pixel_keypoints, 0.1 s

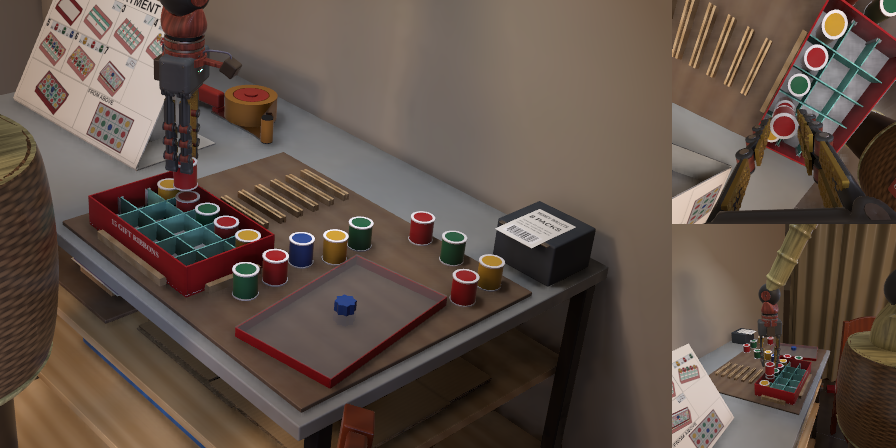R -247 -115 1782, -6 87 48, -28 45 -85, 39. Base. Camera 913, 7 -87 -49

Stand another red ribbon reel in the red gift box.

R318292500326384498313402502 B500500500
